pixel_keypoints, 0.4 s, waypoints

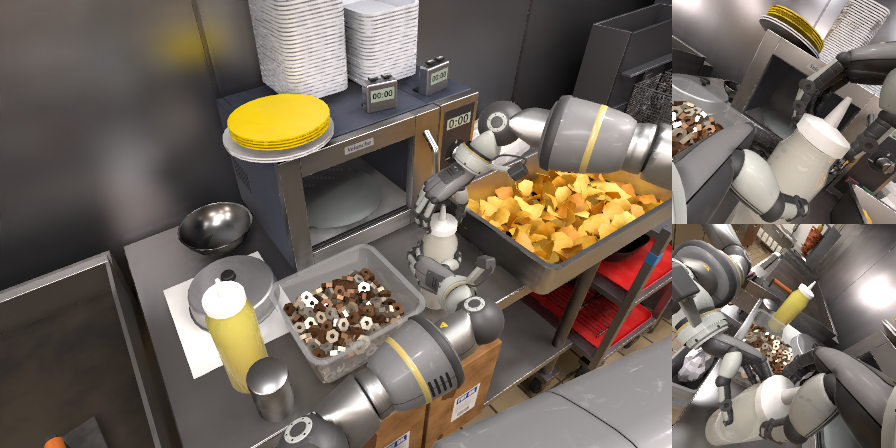R 198 -2 806, 9 77 64, -96 22 -14, 49, tips 12 9 105, 18 70 105, 4 70 105, -10 64 102, -24 65 92. L 202 53 842, 40 -36 84, 91 20 -35, 59, tips 12 -7 104, 18 -79 107, 4 -78 105, -11 -76 102, -23 -77 91. Camera 741, -7 -77 -64

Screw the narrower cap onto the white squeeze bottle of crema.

R610417501619503482591493520t504537490i499477496m500487497r501496499l500500500 L597585493620543506586536493t502464491i499514501m501516499r500508500l500500500
